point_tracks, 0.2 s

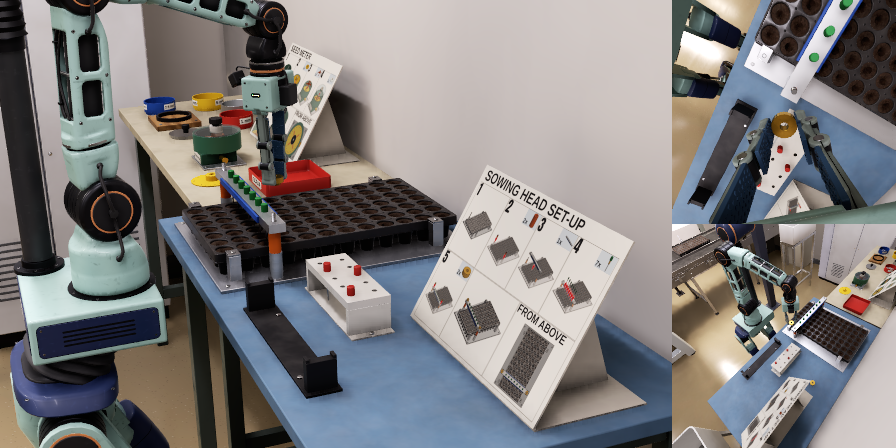R -115 -99 1902, 5 94 32, 43 -31 85, 30. Base. Camera 1656, -4 -94 -34
0: (268.8, 106.4, 1.863)
1: (266.6, 173.3, 1.880)
2: (279.5, 166.1, 1.923)
base: (0.000, 0.000, 0.000)

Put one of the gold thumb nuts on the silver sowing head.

0: (265.9, 106.4, 1.888)
1: (267.7, 170.1, 1.919)
2: (272.0, 167.2, 1.937)
